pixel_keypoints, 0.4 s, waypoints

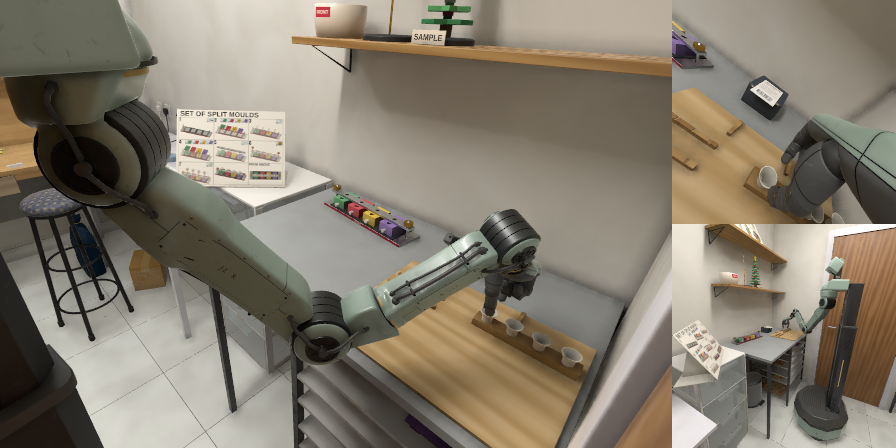R 345 166 780, 0 86 51, 70 -36 61, 24, tips 19 26 148, 19 86 150, 8 52 89, -13 48 80. Base. Camera 594, 3 -88 -48

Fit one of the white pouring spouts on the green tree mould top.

R664537525647613521656596526t500500500i500500500m500500500r500500500 B500500472
